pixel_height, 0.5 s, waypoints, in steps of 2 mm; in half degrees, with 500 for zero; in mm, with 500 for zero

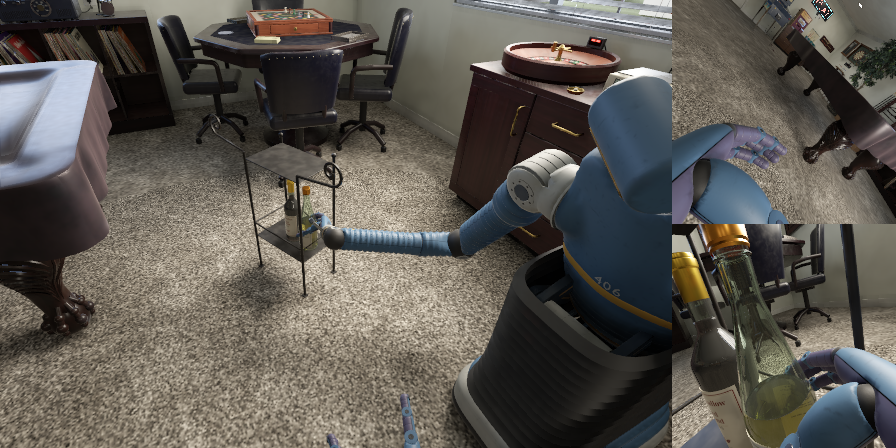R -126 960 1261, -76 50 42, 43 -11 90, 101, tips 15 -14 143, 23 102 143, 6 102 142, -11 102 138. L 61 634 297, -38 11 92, 88 -26 40, 116, tips 15 27 139, 23 -111 142, 6 -111 142, -11 -111 137. Camera 1270, 0 60 80, 100 0 0

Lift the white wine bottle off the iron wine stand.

R303227149500500500493t500504499i500493500m500494500r500496500 L370421318
